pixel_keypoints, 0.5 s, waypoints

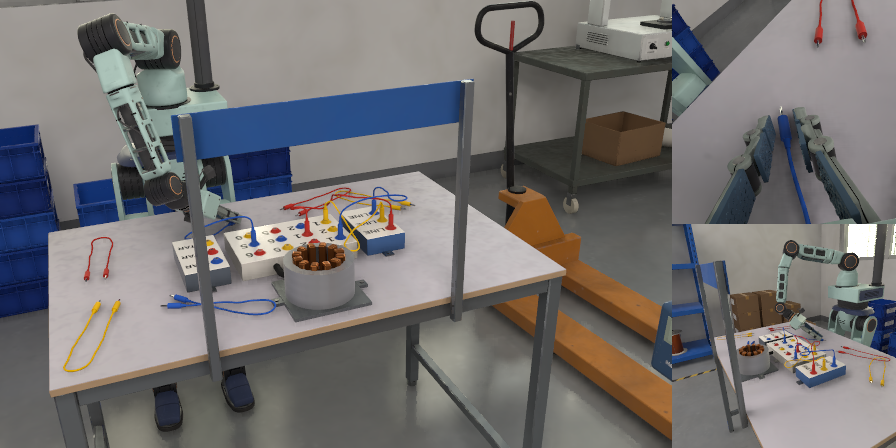R -279 -19 1811, 40 22 89, 88 17 -44, 24. Base. Camera 1546, -3 -91 -41

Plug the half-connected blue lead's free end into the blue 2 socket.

R368474501391489498398491504 B500500500
